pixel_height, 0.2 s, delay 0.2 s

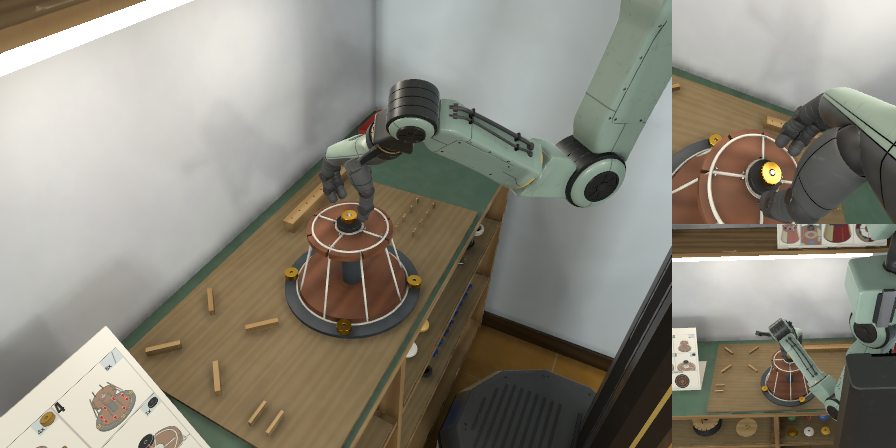R -3 547 725, -2 100 3, -59 -4 81, 56, tips 19 19 148, 31 94 150, 8 94 150, -13 48 80. Base. Camera 779, -3 63 77, 100 5 0

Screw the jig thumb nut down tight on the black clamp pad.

R357193277508477507514t500493500i500507500m500507500r500500500 B500500500
